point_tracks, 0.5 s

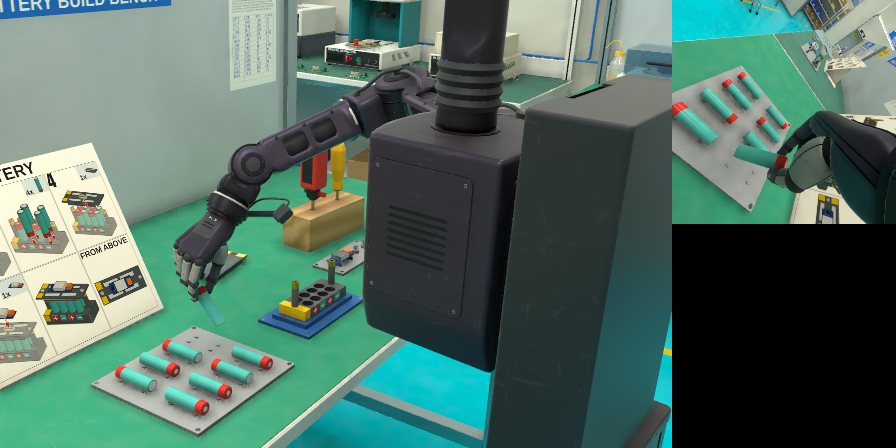R -202 101 1161, -18 88 43, -54 28 -79, 7, tips 13 25 104, 13 52 106, 6 37 59, -8 34 53, -18 33 48. Base. Camera 605, 3 -94 -35
0: (208.8, 219.5, 1.109)
1: (206.5, 287.2, 1.172)
2: (194.3, 293.6, 1.150)
3: (0.013, 0.025, 0.104)
4: (0.013, 0.052, 0.106)
5: (0.006, 0.037, 0.059)
6: (-0.008, 0.034, 0.053)
7: (-0.018, 0.033, 0.048)
base: (0.000, 0.000, 0.000)

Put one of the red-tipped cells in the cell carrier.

0: (260.9, 198.8, 1.129)
1: (242.3, 261.8, 1.194)
2: (234.2, 265.8, 1.178)
3: (0.014, 0.035, 0.101)
4: (0.014, 0.043, 0.103)
5: (0.006, 0.037, 0.054)
6: (-0.008, 0.034, 0.050)
7: (-0.017, 0.034, 0.045)
